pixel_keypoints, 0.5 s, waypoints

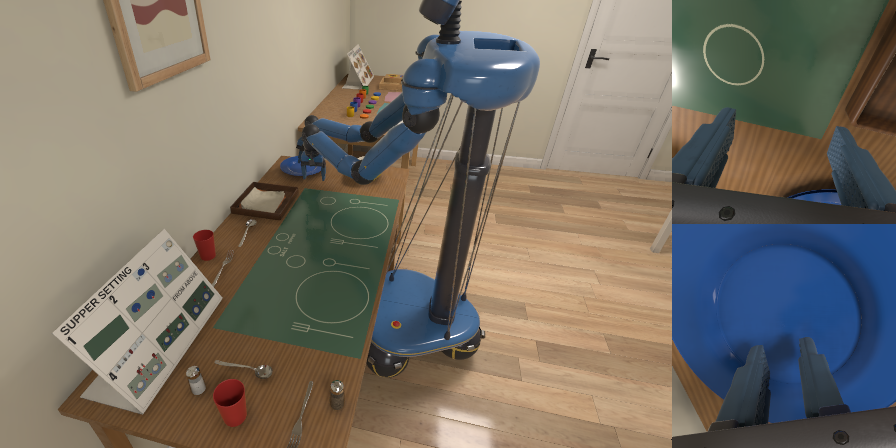R -174 -331 2098, -25 77 59, 93 35 -6, 28. L -101 -220 1828, 3 74 67, -99 -9 14, 78. Base. Camera 1719, -1 -83 -56

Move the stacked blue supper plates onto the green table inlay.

R471379502 L476395500 B500500500
